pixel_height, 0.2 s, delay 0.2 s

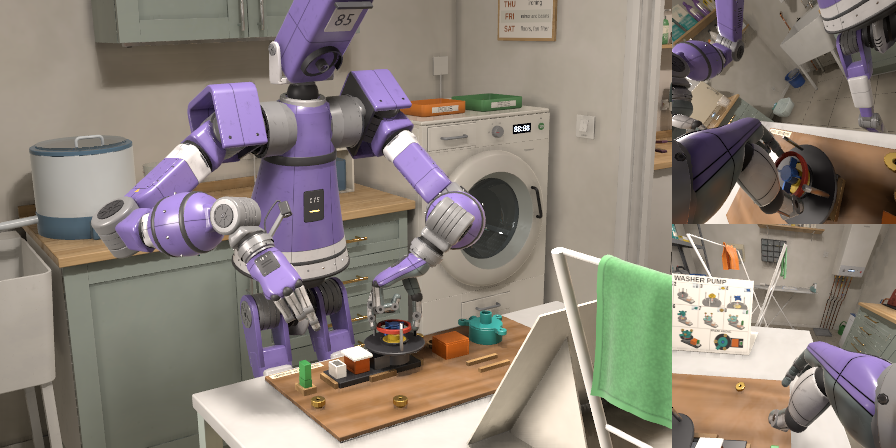R -58 500 1345, 45 89 12, 26 0 -97, 23, tips 15 21 125, 15 74 125, 6 43 74, -10 40 66. L 93 567 1485, -2 99 -17, 99 0 -11, 41, tips 15 -8 125, 15 -84 126, 6 -43 73, -10 -40 65. Base. Camera 665, -1 24 97, 100 3 0

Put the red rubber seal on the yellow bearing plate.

R310317165t499500499i500500500m500500499r500500500 L392331080500500500484t500496500i500504500m500500500r500500500
